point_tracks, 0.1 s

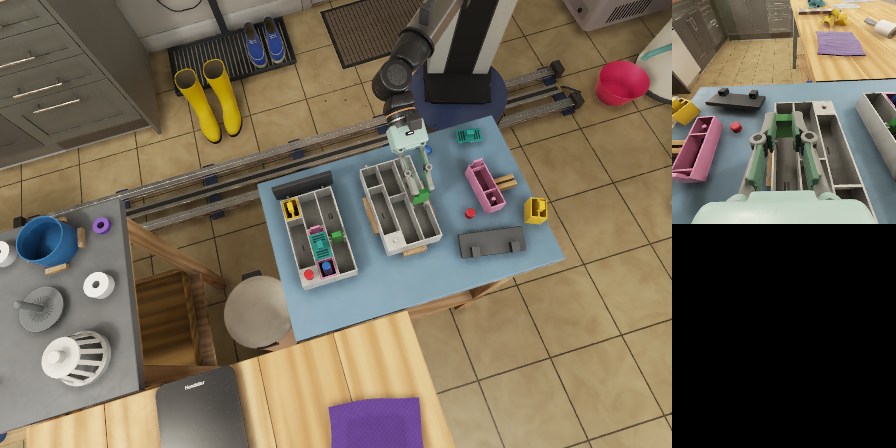R 180 -81 842, 28 96 4, -96 28 -3, 20. Base. Camera 882, -7 -34 -94
0: (404.5, 129.8, 0.838)
1: (429.1, 182.0, 0.843)
2: (411.3, 187.3, 0.842)
base: (0.000, 0.000, 0.000)

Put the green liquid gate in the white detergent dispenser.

0: (404.3, 131.9, 0.846)
1: (424.2, 184.9, 0.851)
2: (415.3, 187.5, 0.850)
